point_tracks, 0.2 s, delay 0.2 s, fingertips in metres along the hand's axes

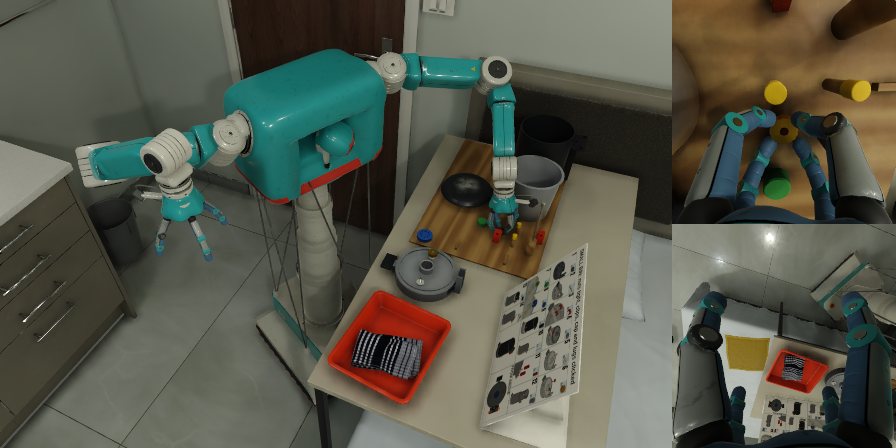R -299 25 1123, 3 72 70, 81 -43 40, 126, tips 0 -73 123, 72 0 123, 0 72 123, -72 0 123. L 526 12 1701, 15 82 55, 30 49 -82, 24, tips 0 18 124, 20 0 124, 0 -19 124, -22 0 123. Base. Camera 1239, -3 -72 -70
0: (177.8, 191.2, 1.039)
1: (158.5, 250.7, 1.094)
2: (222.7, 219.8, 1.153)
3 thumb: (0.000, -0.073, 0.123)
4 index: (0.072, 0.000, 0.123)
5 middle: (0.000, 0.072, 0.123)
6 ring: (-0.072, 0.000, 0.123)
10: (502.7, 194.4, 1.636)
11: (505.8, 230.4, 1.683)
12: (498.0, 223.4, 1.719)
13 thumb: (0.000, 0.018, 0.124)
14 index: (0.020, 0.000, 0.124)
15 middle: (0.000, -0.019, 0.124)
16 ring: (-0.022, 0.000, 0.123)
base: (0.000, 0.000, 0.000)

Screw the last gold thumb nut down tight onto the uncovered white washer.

10: (502.6, 194.4, 1.636)
11: (505.4, 230.1, 1.685)
12: (498.2, 223.6, 1.718)
13 thumb: (0.000, 0.016, 0.122)
14 index: (0.016, 0.000, 0.122)
15 middle: (0.000, -0.015, 0.122)
16 ring: (-0.014, 0.000, 0.123)
